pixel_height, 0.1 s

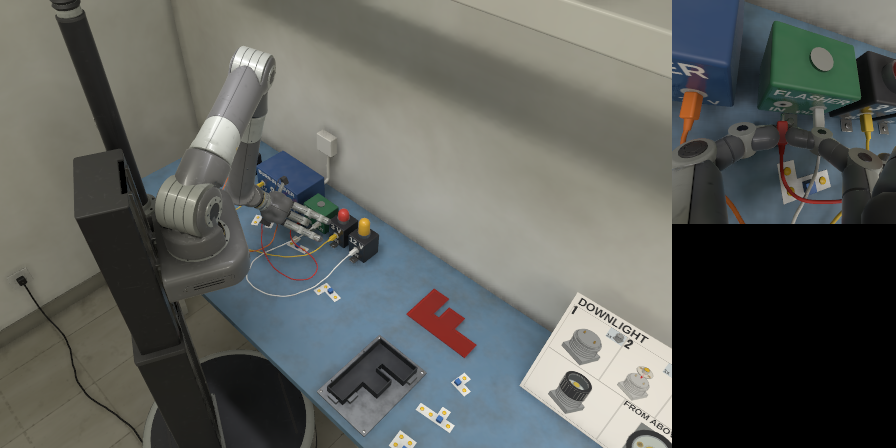R -122 1281 1294, 62 74 28, 66 -29 -69, 5, tips 0 -17 157, 30 126 155, 0 12 160, -30 122 160. Base. Camera 1324, 0 71 71, 100 1 0

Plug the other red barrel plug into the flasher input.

R302219042500500500495t500513493i500499501m500479488r500504496
